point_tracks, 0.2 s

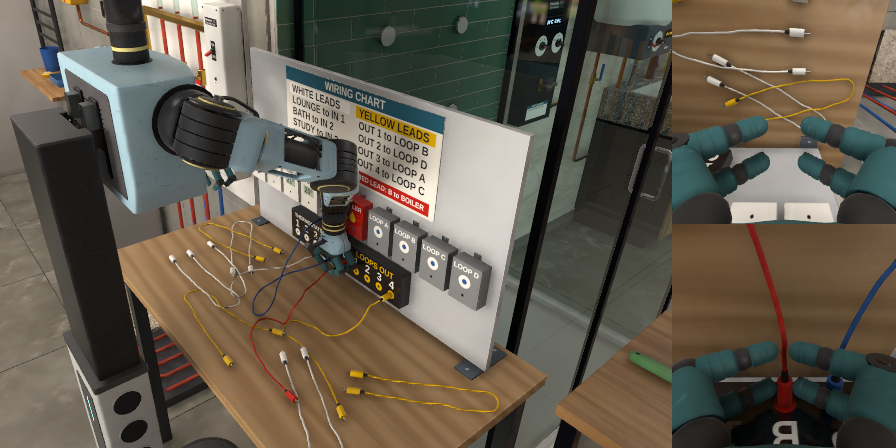R -6 132 1451, 0 87 49, -63 -38 67, 7, tips 19 -12 108, 19 12 107, -19 15 108, -19 -14 107. L -341 -103 1581, 2 86 50, -63 -38 68, 24, tips 19 20 109, 19 -20 109, -19 -20 109, -19 20 109. Base. Camera 884, 1 -87 -49
0: (333.0, 233.8, 1.393)
1: (336.1, 275.0, 1.442)
2: (329.6, 270.4, 1.461)
3: (0.019, -0.012, 0.108)
4: (0.019, 0.012, 0.107)
5: (-0.019, 0.015, 0.108)
6: (-0.019, -0.014, 0.107)
10: (211.9, 148.9, 1.520)
11: (213.7, 185.0, 1.596)
12: (221.0, 190.1, 1.566)
13: (0.019, 0.020, 0.109)
14: (0.019, -0.020, 0.109)
15: (-0.019, -0.020, 0.109)
16: (-0.019, 0.020, 0.109)
base: (0.000, 0.000, 0.000)

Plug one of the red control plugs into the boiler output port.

0: (333.0, 233.8, 1.393)
1: (338.3, 276.6, 1.436)
2: (327.5, 268.9, 1.467)
3: (0.019, -0.020, 0.109)
4: (0.019, 0.021, 0.109)
5: (-0.019, 0.021, 0.109)
6: (-0.019, -0.022, 0.109)
10: (211.9, 148.9, 1.520)
11: (213.7, 185.0, 1.596)
12: (221.1, 190.1, 1.566)
13: (0.019, 0.021, 0.109)
14: (0.019, -0.021, 0.109)
15: (-0.019, -0.021, 0.109)
16: (-0.019, 0.021, 0.109)
